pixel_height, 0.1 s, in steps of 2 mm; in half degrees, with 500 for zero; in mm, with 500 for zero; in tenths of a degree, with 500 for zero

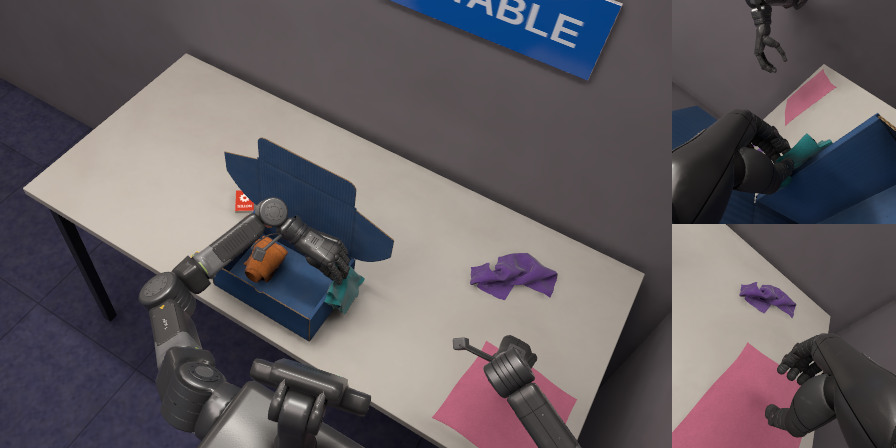R 403 1310 590, 0 100 0, 53 0 85, 40, tips 15 19 124, 21 74 125, 4 74 125, -12 75 122, -28 77 109. L 53 1360 839, 40 91 -12, -77 41 49, 0, tips 16 -47 121, 21 -60 126, 3 -57 125, -13 -52 122, -27 -54 109. Base. Camera 2297, 3 81 59, 100 -4 0

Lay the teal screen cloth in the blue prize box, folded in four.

R497367494500500500500t500500500i500500500m500500500r500500500l500500500 L327273467501500502500t503479489i499520492m501507497r500500500l500500500 B500500500
